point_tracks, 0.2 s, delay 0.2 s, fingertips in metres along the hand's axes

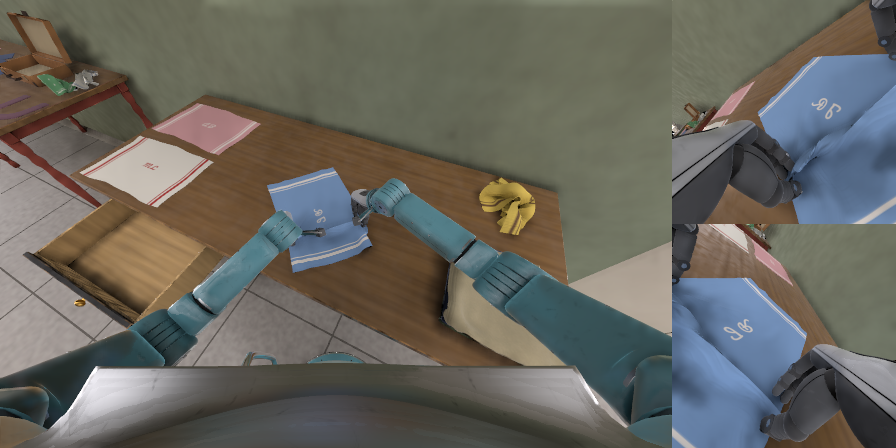R 74 -26 734, -1 57 82, -36 -77 53, 26, tips 15 14 125, 21 56 126, 4 55 125. L -138 42 686, 0 57 82, 36 77 -53, 13, tips 15 -29 125, 21 -57 126, 5 -56 125. Base. Head 0 55. Camera 1401, 0 -57 -82
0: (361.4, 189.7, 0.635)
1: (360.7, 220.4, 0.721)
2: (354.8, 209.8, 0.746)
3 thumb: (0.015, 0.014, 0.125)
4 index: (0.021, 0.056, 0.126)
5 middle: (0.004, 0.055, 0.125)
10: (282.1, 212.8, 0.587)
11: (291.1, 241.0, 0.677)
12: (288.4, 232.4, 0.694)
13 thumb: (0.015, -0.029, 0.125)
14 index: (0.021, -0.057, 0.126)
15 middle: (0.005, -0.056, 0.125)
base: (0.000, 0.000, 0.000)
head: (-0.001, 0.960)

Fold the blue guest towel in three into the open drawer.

0: (361.9, 191.1, 0.639)
1: (360.6, 220.5, 0.727)
2: (355.9, 212.0, 0.747)
3 thumb: (0.015, 0.016, 0.125)
4 index: (0.021, 0.046, 0.125)
5 middle: (0.004, 0.047, 0.125)
10: (282.5, 214.0, 0.591)
11: (290.7, 240.5, 0.684)
12: (289.1, 235.3, 0.695)
13 thumb: (0.015, -0.036, 0.125)
14 index: (0.021, -0.047, 0.125)
15 middle: (0.005, -0.048, 0.126)
